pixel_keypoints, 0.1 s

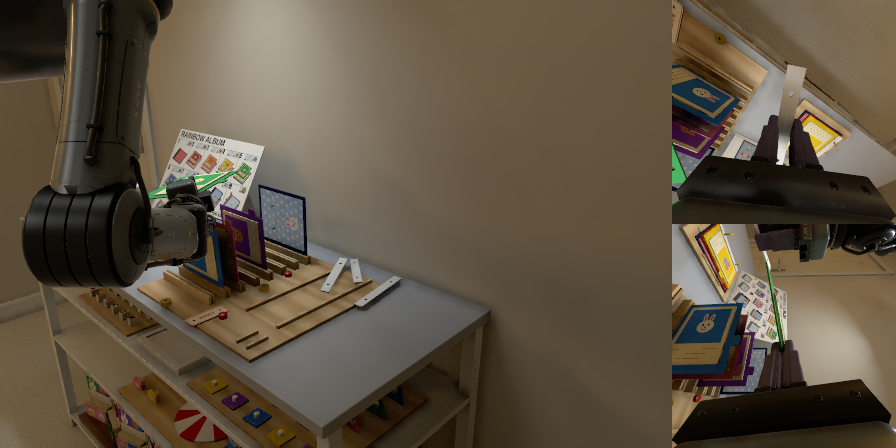R -290 -63 1068, -21 -32 92, -18 -92 -36, 5. L -495 -63 1202, 5 90 43, -94 -10 32, 19. Base. Camera 555, -1 -94 -34

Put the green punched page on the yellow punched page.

R346483496351462496349448498 L265379500272455499284457501 B500500500
